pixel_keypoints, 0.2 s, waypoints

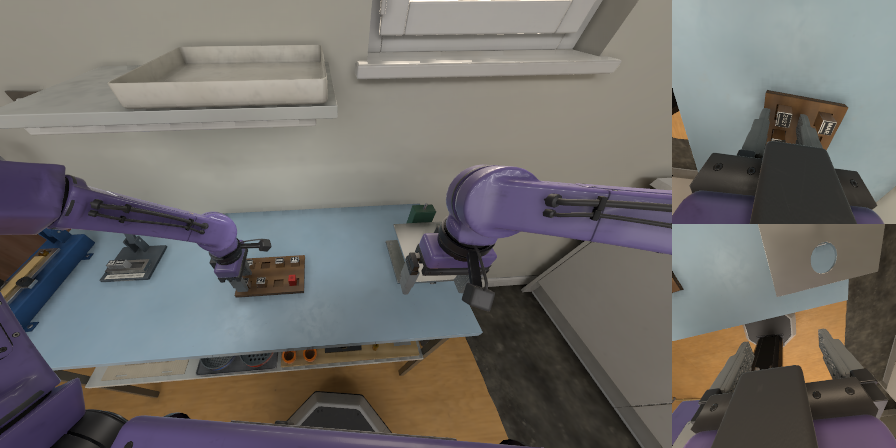R 182 112 419, 0 68 73, 100 -2 2, 94. L -259 157 630, 0 68 73, -7 -73 68, 40. Base. Camera 612, 0 -68 -74

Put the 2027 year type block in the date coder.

R621530499 L394548508411570507406598508 B500500500
